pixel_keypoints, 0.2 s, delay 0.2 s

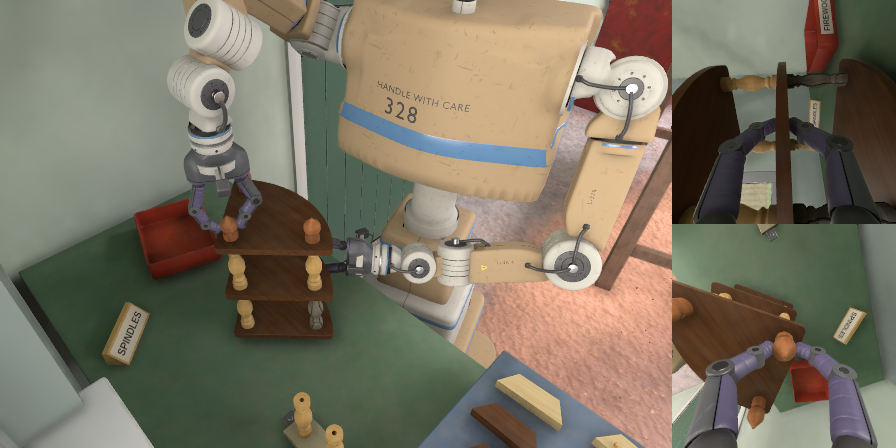R -174 -2 777, 0 75 66, -96 18 -20, 21, tips 0 -19 145, 0 19 146. L -76 58 947, -100 -7 7, -1 76 65, 6, tips 0 11 145, 0 -11 146. Base. Camera 802, 0 -75 -66

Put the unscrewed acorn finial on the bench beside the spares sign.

R380402498400493497385498500t500522490i500468483 L521549500461547498461536502t500478488i500532481 B500500500
